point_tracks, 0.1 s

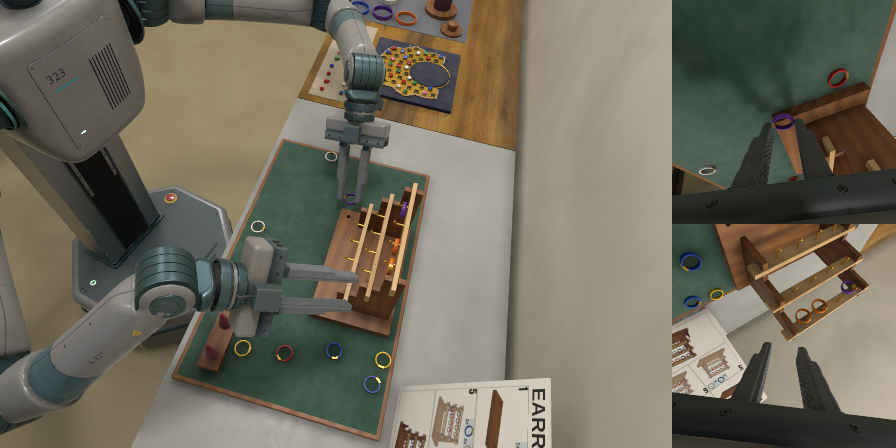R 14 103 650, 86 12 50, 24 -95 -18, 35. L 31 -65 947, -10 92 38, 93 22 -28, 30. Base. Camera 828, 7 -53 -84
0: (271.1, 286.6, 0.590)
1: (339.9, 306.8, 0.655)
2: (348.7, 273.5, 0.644)
10: (355.4, 140.3, 0.902)
11: (359.7, 196.0, 0.940)
12: (338.5, 191.5, 0.954)
base: (0.000, 0.000, 0.000)

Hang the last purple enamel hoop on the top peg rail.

0: (271.0, 286.8, 0.590)
1: (339.9, 306.9, 0.655)
2: (348.7, 273.6, 0.644)
10: (341.3, 135.7, 0.861)
11: (350.1, 193.0, 0.895)
12: (342.7, 192.1, 0.908)
